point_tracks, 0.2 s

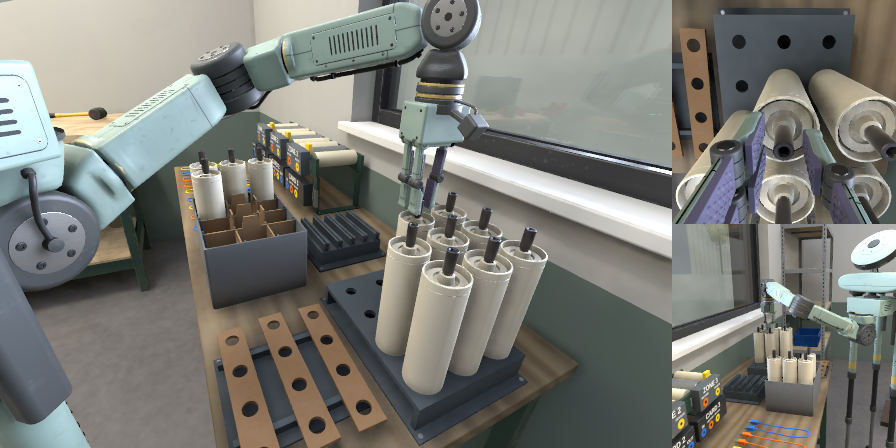R 138 -42 516, -5 89 44, 89 -16 42, 28. Base. Camera 403, 5 -90 -44
0: (432.8, 121.0, 0.463)
1: (407.6, 199.2, 0.506)
2: (430.4, 195.5, 0.526)
base: (0.000, 0.000, 0.000)

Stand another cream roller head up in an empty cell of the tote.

0: (431.2, 129.4, 0.468)
1: (406.5, 206.1, 0.511)
2: (429.1, 202.1, 0.531)
